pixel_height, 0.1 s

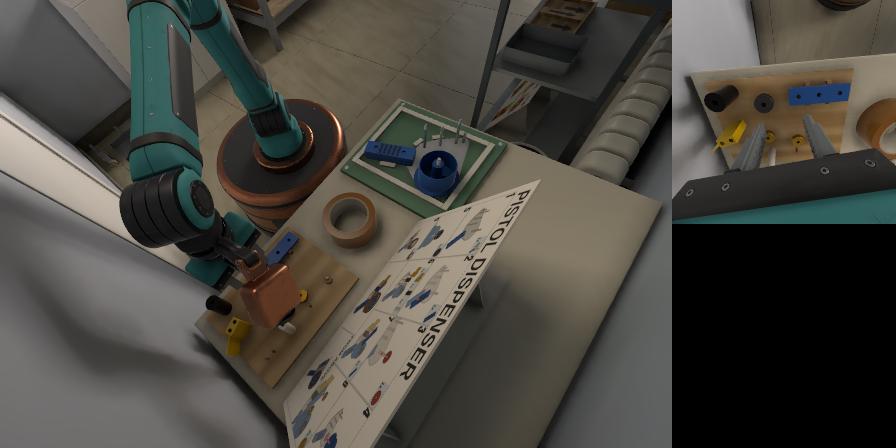R -255 521 196, 5 100 -3, 52 0 85, 51. Camera 605, -17 87 47, 98 19 0

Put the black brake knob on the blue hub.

R240284064503498505500
